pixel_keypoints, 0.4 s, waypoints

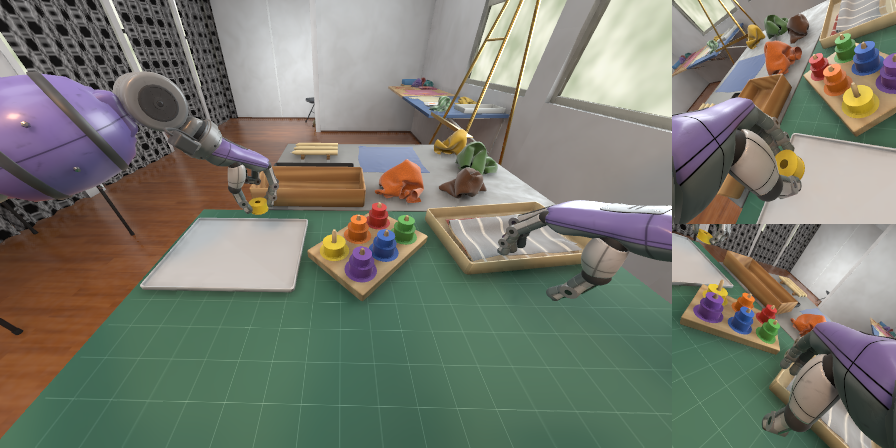R 274 61 315, -7 68 73, -36 -69 62, 60, tips 15 9 125, 21 84 125, 4 84 125, -13 85 122. L -161 -44 466, 0 80 60, -72 42 -56, 28, tips 15 -24 125, 24 -66 125, 6 -67 125, -10 -43 56. Base. Head 0 37. Camera 361, 0 -80 -60

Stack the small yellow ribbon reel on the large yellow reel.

Rt500500500i500500500m500500500r500500500 L482392422478487443491478428t500486497i499506499m500508497r500500501 B500500500 E500500
